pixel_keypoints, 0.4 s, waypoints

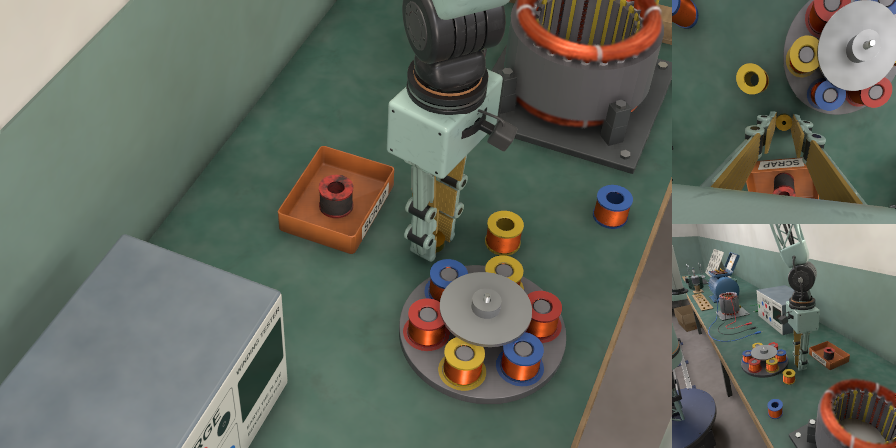R 125 11 1398, 0 68 74, -61 59 -54, 31. Camera 1066, -1 -68 -74

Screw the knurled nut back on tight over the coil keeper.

R611380461605465466600499466
